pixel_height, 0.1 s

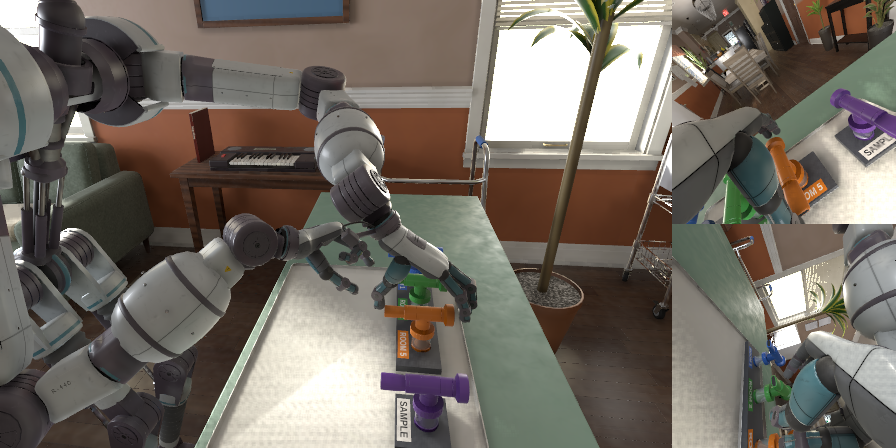R 36 449 707, 70 71 -10, 47 -36 80, 34, tips 21 21 153, 21 96 155, 8 55 92. L 147 474 609, 2 100 -1, -97 2 24, 119, tips 18 19 145, 29 -140 146, 6 -144 146. Base. Camera 592, -1 43 90, 100 3 0

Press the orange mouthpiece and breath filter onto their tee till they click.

R358272142500500500499t500500500i500501500m500500500 L419309117t503508499i501497499m501501500 B500500500
